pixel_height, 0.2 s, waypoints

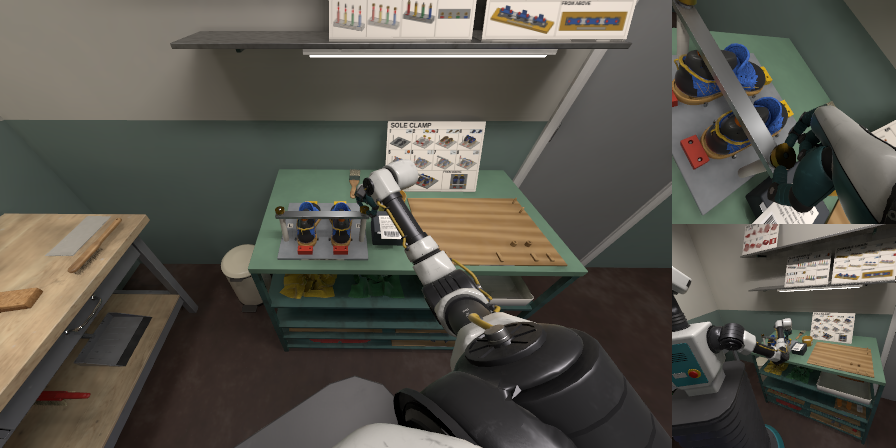R 95 554 612, 0 100 -1, -50 0 87, 15, tips 17 26 107, 17 66 108, 7 45 63, -10 43 56, -22 42 51. Base. Head -30 45. Camera 710, 0 71 71, 100 0 0

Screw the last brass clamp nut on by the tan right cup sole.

R364210155500501500505t490498500i509503500m500500503r500499503l500499501 B500500500 E501500
